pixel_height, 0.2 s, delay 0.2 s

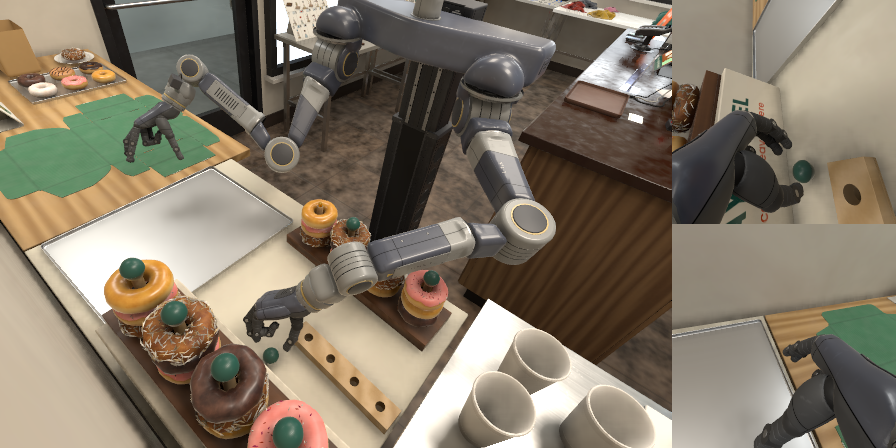R -415 538 781, 11 87 -49, -98 0 -20, 96, tips 15 -12 123, 24 106 124, 7 107 126, -10 41 66, -22 39 59. L -62 634 344, -13 93 -35, 94 0 -34, 43, tips 15 -17 125, 24 -76 126, 6 -76 125, -10 -40 66, -21 -39 59. Base. Camera 689, 6 68 73, 100 -9 0

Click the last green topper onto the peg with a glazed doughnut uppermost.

R155155151t500500500i500500500m500500500r500500499l500500500 L270350025500500500484t500492500i500511500m500508500r500500499l500500500
